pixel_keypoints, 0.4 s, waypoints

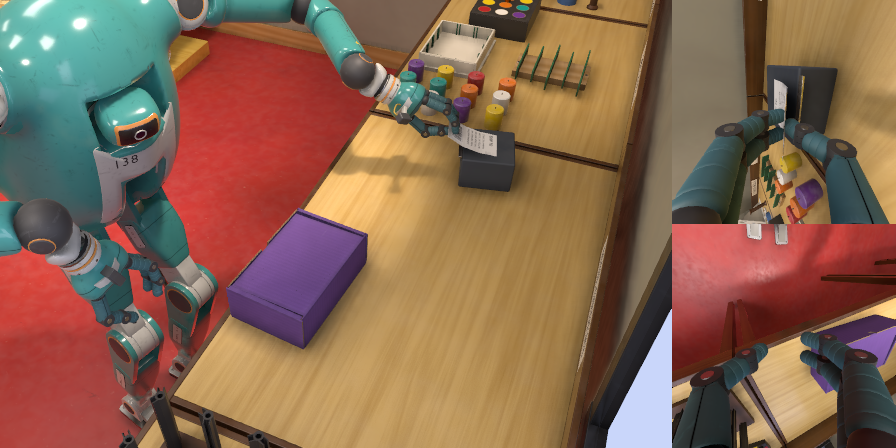R -309 122 1060, 31 51 81, 49 -81 32, 35, tips 0 -27 146, 12 26 147, -12 26 147. L 246 -205 1423, 86 46 22, -48 57 67, 0, tips 0 8 144, 12 -6 146, -12 -6 146. Base. Camera 933, -1 -73 -68

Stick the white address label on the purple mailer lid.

R260562500294638499316589500t500500500i500500500m500500500 L554275471604320464608309463t500494498i500506497m500506497 B500500500
